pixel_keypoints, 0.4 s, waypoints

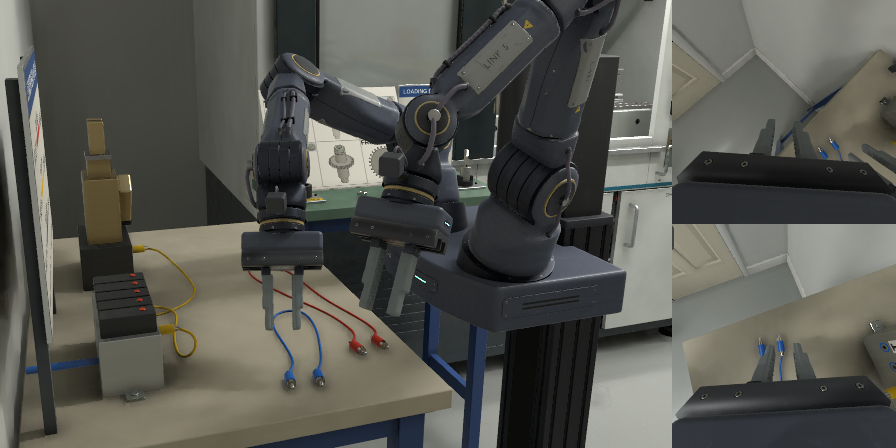R -72 132 994, 3 97 -23, -100 1 -8, 26. L 53 93 863, -26 95 -17, -87 -15 47, 25. Base. Camera 1344, 1 -96 -28

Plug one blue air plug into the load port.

R447546493471673497435677491 L568472500 B500500500
